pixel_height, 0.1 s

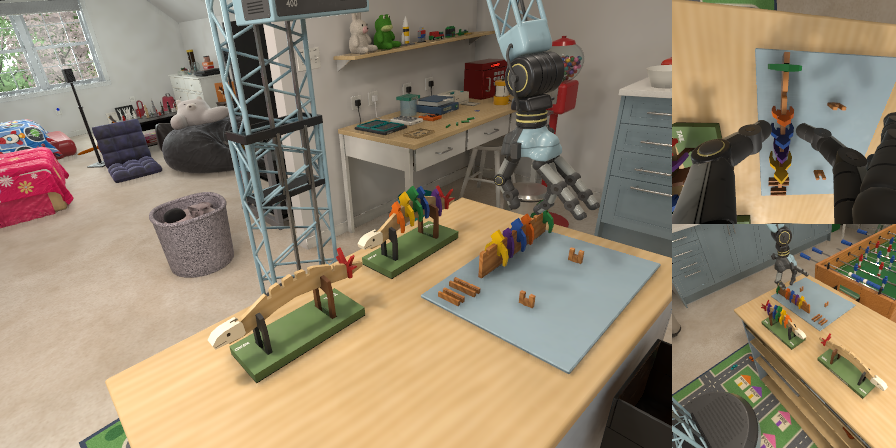R 394 422 874, 3 100 -5, 64 -6 -77, 33, tips 0 -29 176, 30 125 157, 0 27 177, -30 125 157. Camera 542, -4 44 90, 99 10 0

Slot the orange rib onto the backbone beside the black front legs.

R526204116500500500501t500500500i500500500m500500500r500500500
